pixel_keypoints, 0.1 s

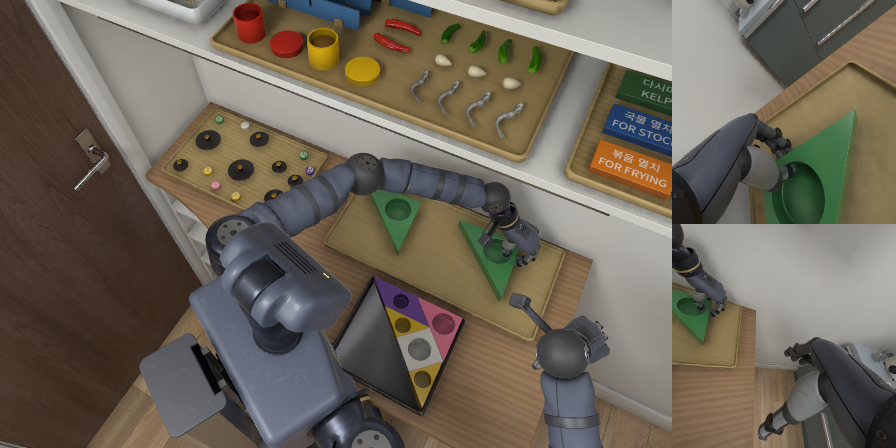R 425 233 970, 3 51 86, 84 -48 26, 96, tips 15 -12 123, 21 106 124, 4 106 125, -13 107 122, -28 104 102. L 457 89 1315, 3 51 86, -90 -37 25, 7, tips 15 -34 124, 24 -56 125, 6 -56 125, -10 -40 62, -21 -39 55. Base. Camera 2043, -3 -51 -86

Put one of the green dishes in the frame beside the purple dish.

R746649500t500500500 L689516500671548499680552501t504470486i496516493m499514492r500500497l500500498 B500500500
